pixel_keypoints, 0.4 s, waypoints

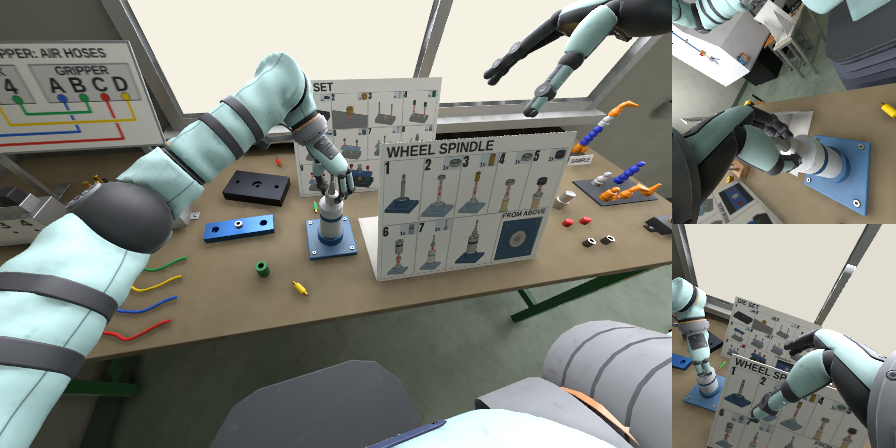R 214 -165 273, -50 53 68, -1 -79 62, 81, tips 13 -10 103, 18 89 104, 3 90 105. L -10 -63 464, -3 61 79, -87 -40 27, 21, tips 13 -23 104, 20 -57 105, 5 -57 105. Base. Head -15 44. Camera 491, 4 -61 -79

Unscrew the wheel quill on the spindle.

R819119498t500500500i500500500 L497376499488454483501453514t501487496i499507498m500506498 E500500
